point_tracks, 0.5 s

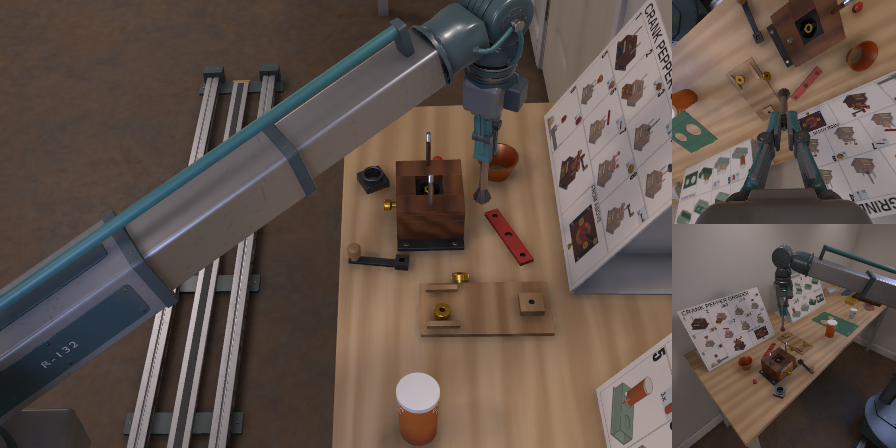R 213 -109 1246, 7 68 73, 49 -66 57, 7. Camera 1096, -7 -68 -73
0: (489.6, 78.9, 1.158)
1: (480.9, 152.4, 1.238)
2: (488.5, 140.7, 1.254)

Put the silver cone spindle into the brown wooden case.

0: (435.0, 39.8, 1.227)
1: (429.1, 109.6, 1.311)
2: (439.2, 103.8, 1.318)
